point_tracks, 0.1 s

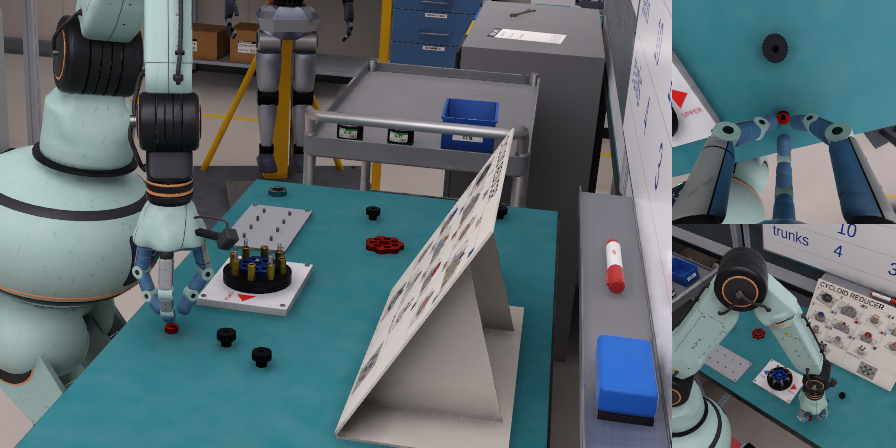R -217 108 1473, -4 94 34, -86 14 -50, 19, tips 0 -18 147, 15 9 147, -15 9 146. Base. Camera 656, 5 -94 -34
0: (169.1, 219.5, 1.432)
1: (183.5, 302.7, 1.483)
2: (155.9, 308.0, 1.463)
3: (0.000, -0.018, 0.147)
4: (0.015, 0.009, 0.147)
5: (-0.015, 0.009, 0.146)
base: (0.000, 0.000, 0.000)

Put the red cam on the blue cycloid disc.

0: (170.2, 221.8, 1.433)
1: (184.7, 304.9, 1.484)
2: (156.8, 310.2, 1.464)
5: (-0.016, 0.009, 0.147)
